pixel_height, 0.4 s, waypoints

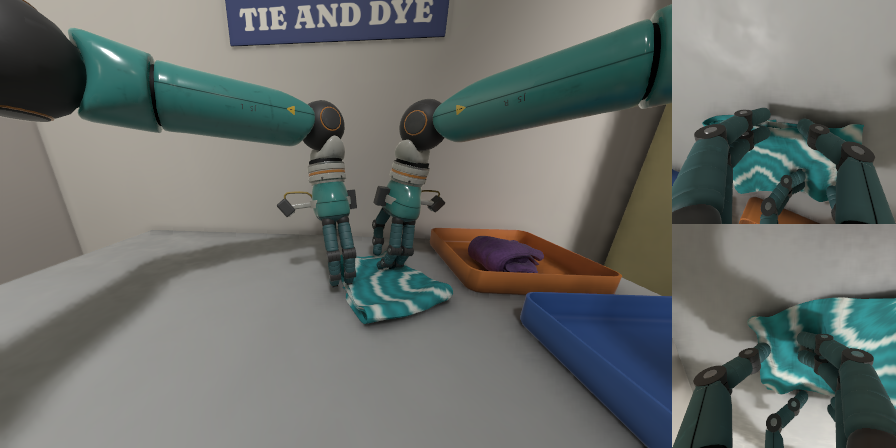R 91 185 399, -19 98 12, 21 16 -96, 29, tips 0 -24 146, 12 22 146, -12 23 147. L 4 186 335, 12 98 -18, -17 20 96, 29, tips 0 24 145, 12 -23 147, -12 -23 147. Base. Head 6 17. Camera 208, 0 29 96, 100 0 0

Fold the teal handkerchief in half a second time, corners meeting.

R393255019501500500501t500500500i500504501m500500500 L338272020499500500501t500502501i500500500m500500500 B500500500
